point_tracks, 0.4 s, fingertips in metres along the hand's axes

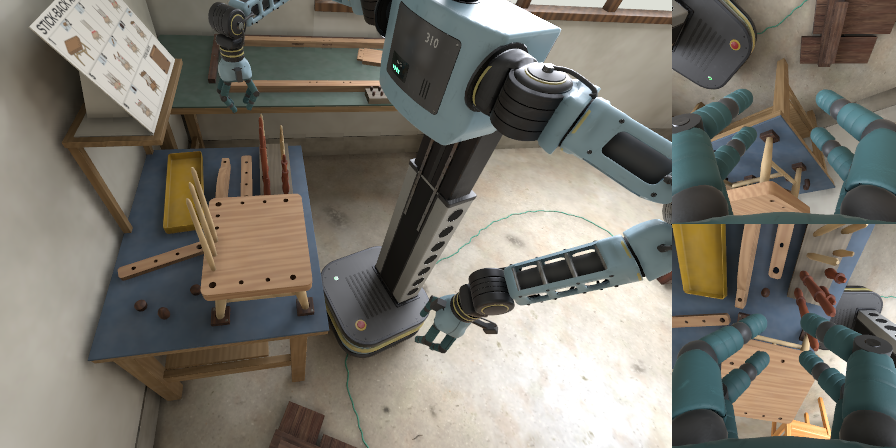R -282 -353 980, -9 63 77, 90 -28 33, 26, tips 19 -21 131, 19 21 131, -19 21 131, -19 -21 131. L 216 243 773, -28 55 79, -33 71 -62, 50, tips 19 33 131, 19 -33 131, -19 -33 131, -19 33 131. Base. Camera 1595, 9 -63 -77
0: (232.8, 61.5, 0.887)
1: (231.0, 103.9, 0.972)
2: (246.6, 101.4, 0.987)
3 thumb: (0.019, -0.021, 0.131)
4 index: (0.019, 0.021, 0.131)
5 middle: (-0.019, 0.021, 0.131)
6 ring: (-0.019, -0.021, 0.131)
10: (457.7, 310.0, 0.678)
11: (425.7, 342.0, 0.751)
12: (430.6, 314.6, 0.794)
13 thumb: (0.019, 0.033, 0.131)
14 index: (0.019, -0.033, 0.131)
15 middle: (-0.019, -0.033, 0.131)
16 ring: (-0.019, 0.033, 0.131)
base: (0.000, 0.000, 0.000)

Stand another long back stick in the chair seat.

0: (247.8, 64.7, 0.999)
1: (245.6, 103.2, 1.082)
2: (258.4, 99.6, 1.101)
3 thumb: (0.019, -0.022, 0.131)
4 index: (0.019, 0.022, 0.131)
10: (457.7, 310.0, 0.678)
11: (425.7, 341.9, 0.751)
12: (430.6, 314.7, 0.794)
